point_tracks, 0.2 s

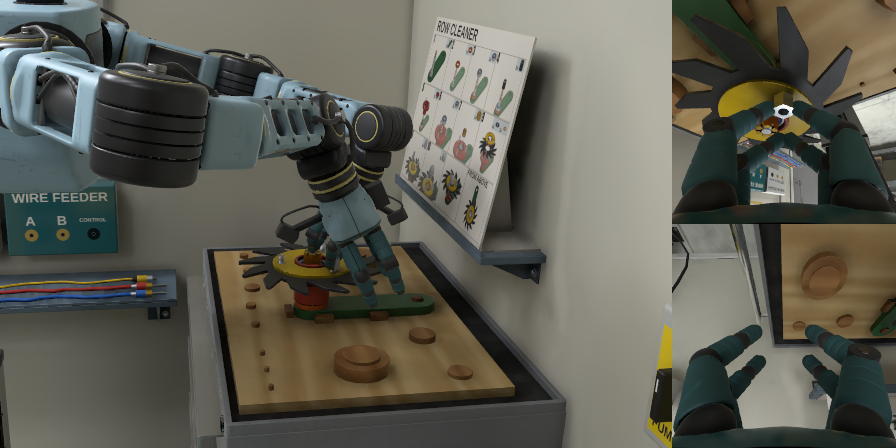R 54 73 1060, 38 85 36, -19 -30 93, 42, tips 19 -29 131, 19 29 131, -19 28 131, -19 -29 131. L -17 43 1295, -38 82 42, -39 27 -88, 13, tips 19 14 131, 19 -15 131, -19 -5 128, -19 6 128. Base. Camera 563, 4 -95 -30
0: (341.4, 199.4, 1.017)
1: (383.0, 289.5, 1.031)
2: (371.4, 271.7, 1.089)
3: (0.019, -0.029, 0.131)
4: (0.019, 0.029, 0.131)
5: (-0.019, 0.028, 0.131)
6: (-0.019, -0.029, 0.131)
10: (354.1, 185.4, 1.245)
11: (319.6, 253.4, 1.280)
12: (328.1, 247.1, 1.309)
13: (0.019, 0.014, 0.131)
14: (0.019, -0.015, 0.131)
15: (-0.019, -0.005, 0.128)
16: (-0.019, 0.006, 0.128)
base: (0.000, 0.000, 0.000)

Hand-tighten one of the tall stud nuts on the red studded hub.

0: (341.5, 199.3, 1.018)
1: (383.1, 289.3, 1.032)
2: (371.6, 271.7, 1.089)
3: (0.019, -0.028, 0.131)
4: (0.019, 0.029, 0.130)
5: (-0.019, 0.029, 0.131)
10: (351.9, 186.4, 1.237)
11: (321.9, 250.7, 1.291)
12: (330.4, 247.6, 1.306)
13: (0.019, 0.000, 0.125)
14: (0.019, 0.005, 0.122)
15: (-0.019, 0.006, 0.122)
16: (-0.019, -0.005, 0.122)
